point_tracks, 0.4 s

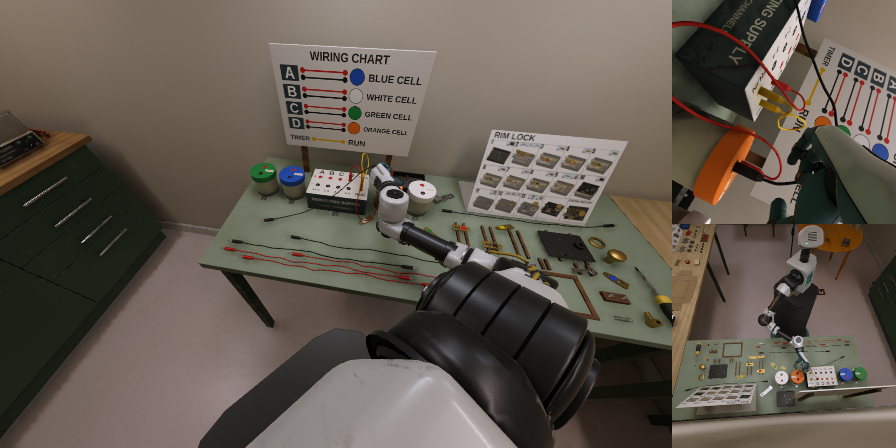R 189 -167 776, 62 -39 68, -76 -50 41, 25, tips 16 19 106, 16 75 108, 6 43 74, -10 40 66, -22 39 59. Base. Head -38 50. Camera 657, 0 -64 -77
0: (371.9, 184.4, 0.694)
1: (395.2, 177.7, 0.767)
2: (383.9, 172.3, 0.785)
3: (0.016, 0.019, 0.106)
4: (0.016, 0.075, 0.108)
5: (0.006, 0.043, 0.074)
6: (-0.010, 0.040, 0.066)
7: (-0.022, 0.039, 0.059)
base: (0.000, 0.000, 0.000)
head: (-0.662, 0.871)

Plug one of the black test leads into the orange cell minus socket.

0: (362.2, 190.6, 0.641)
1: (386.7, 187.0, 0.721)
2: (374.9, 181.2, 0.740)
4: (0.016, 0.075, 0.107)
7: (-0.021, 0.039, 0.059)
